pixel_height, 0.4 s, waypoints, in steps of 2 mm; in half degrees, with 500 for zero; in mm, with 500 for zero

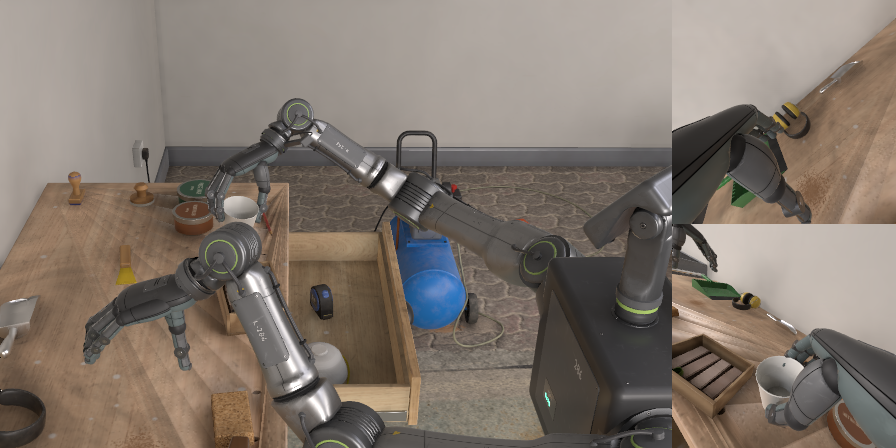R -187 895 1666, -9 93 -35, -89 -24 -39, 64, tips 19 16 148, 25 99 149, 5 96 149, -15 93 145, -33 95 130. L -283 842 1106, -16 99 -5, 99 16 -6, 114, tips 18 13 147, 25 -124 148, 5 -124 149, -15 -125 145, -33 -123 122. Camera 1895, 1 48 88, 100 -2 0

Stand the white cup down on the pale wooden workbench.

R239229476482504480485t501515499i499488499m500497500r500500500l500500500 L141353527
